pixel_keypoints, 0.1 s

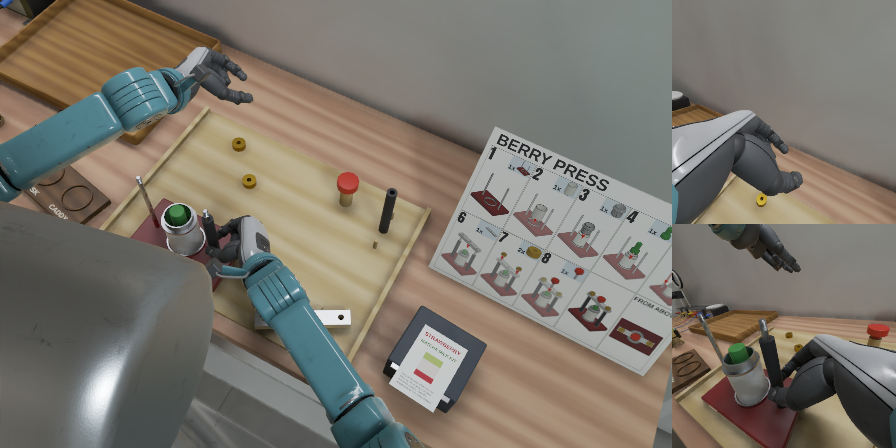R -201 33 1001, -74 12 66, 31 -81 50, 5, tips 16 33 125, 16 61 126, 7 45 62. L -154 -229 986, 70 18 69, 27 83 -48, 19, tips 15 -23 124, 15 -71 125, 7 -43 74. Camera 960, 5 -51 -86

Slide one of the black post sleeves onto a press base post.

R427517502378536503383522501t500501500i500499500m500500500 L343253500t500499500i500500500m500500500
